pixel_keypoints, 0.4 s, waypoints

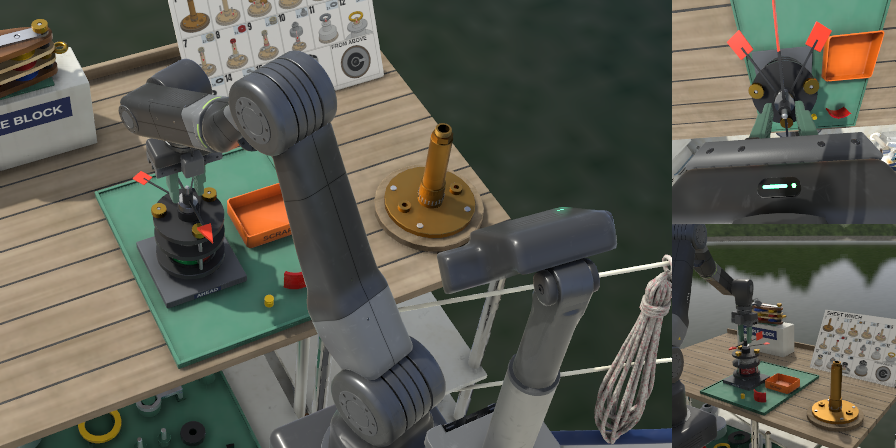R -246 -55 1843, -6 65 76, 89 -30 34, 32. Base. Camera 1580, 6 -65 -76

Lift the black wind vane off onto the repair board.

R348376503345454505356450499 B500500500
